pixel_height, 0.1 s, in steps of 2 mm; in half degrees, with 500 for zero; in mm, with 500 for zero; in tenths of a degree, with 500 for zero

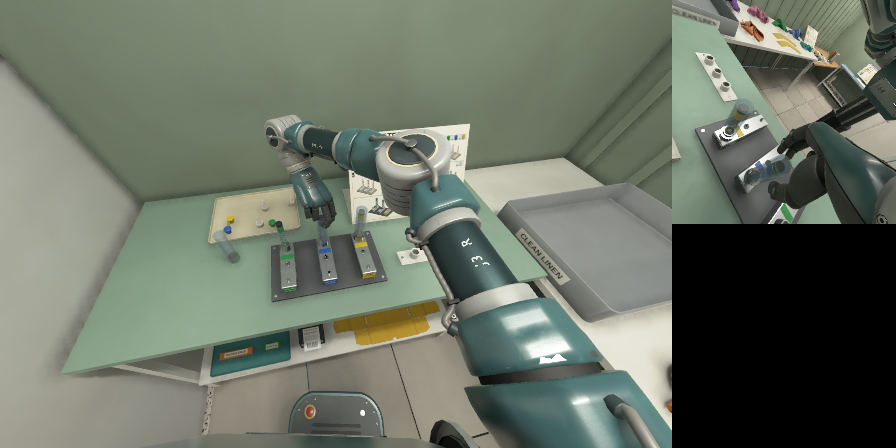R -42 455 408, -1 100 -1, 61 0 -79, 40, tips 15 19 125, 24 75 126, 6 74 125, -10 40 66, -22 39 59. Base. Camera 1475, 0 77 64, 100 0 0

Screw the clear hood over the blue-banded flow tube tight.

R320214510500446499500t500500500m500500500r500501499l500500500 B500500500
